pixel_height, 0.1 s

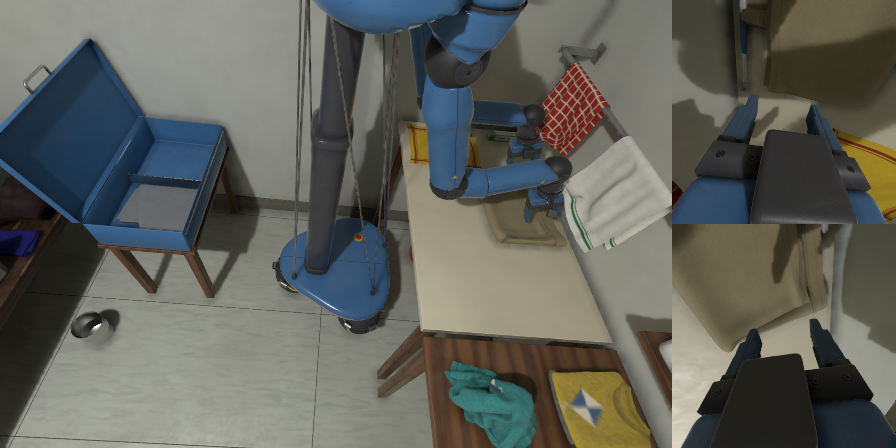R 764 815 663, 37 93 -1, 93 -37 -4, 70. L 774 814 896, 37 93 -2, -93 37 4, 70. Base. Camera 1215, 8 81 58, 99 -10 0

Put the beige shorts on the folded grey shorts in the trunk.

R531213409500500514500 L512161410501500514500
